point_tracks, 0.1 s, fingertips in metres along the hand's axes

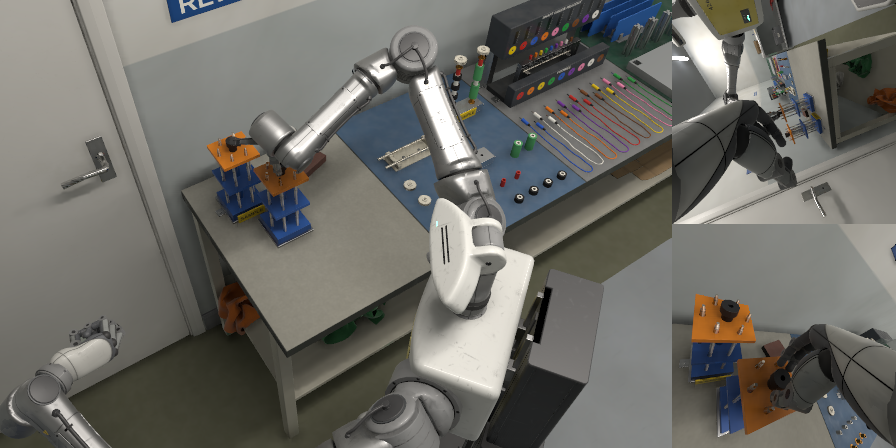R -140 -152 1547, 0 63 78, 14 -77 62, 38, tips 14 23 134, 26 78 135, 7 78 135, -11 43 71. L -483 205 1245, -30 -48 82, -95 25 -20, 8, tips 17 -33 122, 18 -69 124, 7 -46 80, -11 -43 71. Base. Camera 1362, 1 -63 -78
0: (275.4, 125.9, 1.454)
1: (276.6, 170.4, 1.529)
2: (281.1, 153.8, 1.565)
3 thumb: (0.014, 0.023, 0.134)
4 index: (0.026, 0.078, 0.135)
5 middle: (0.007, 0.078, 0.135)
6 ring: (-0.011, 0.043, 0.071)
10: (93.6, 364.7, 1.146)
11: (87.4, 326.8, 1.242)
12: (101.9, 322.8, 1.248)
13 thumb: (0.017, -0.033, 0.122)
14 index: (0.018, -0.069, 0.124)
15 middle: (0.007, -0.046, 0.080)
16 ring: (-0.011, -0.043, 0.071)
base: (0.000, 0.000, 0.000)

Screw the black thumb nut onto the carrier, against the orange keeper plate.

0: (275.9, 125.9, 1.454)
1: (282.4, 169.9, 1.531)
2: (275.6, 154.2, 1.565)
5 middle: (0.007, 0.079, 0.135)
10: (93.9, 364.4, 1.146)
11: (87.6, 326.6, 1.242)
12: (102.1, 322.6, 1.248)
13 thumb: (0.017, -0.032, 0.122)
14 index: (0.018, -0.068, 0.124)
15 middle: (0.006, -0.047, 0.080)
